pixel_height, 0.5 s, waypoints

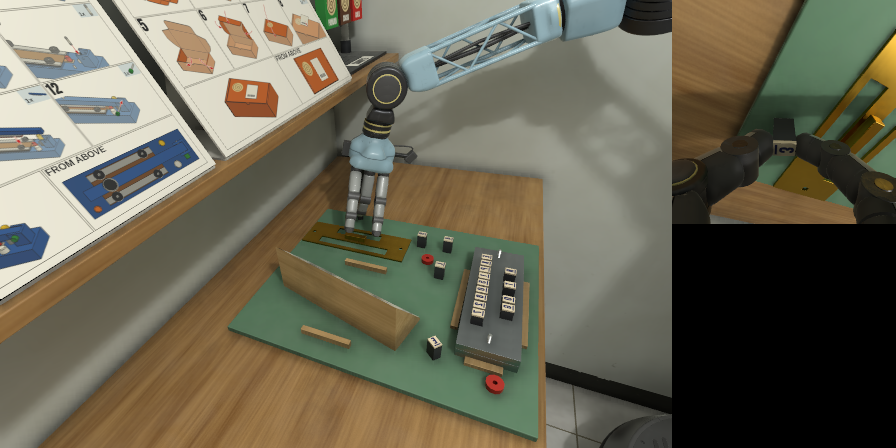R 22 452 742, -23 97 -4, 0 -4 -100, 13, tips 0 -19 176, 30 109 169, 0 17 178, -30 115 164. Camera 511, -4 56 83, 100 8 0

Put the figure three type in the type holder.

R378193119505541488487t500507498i500499500m500488496r500484510
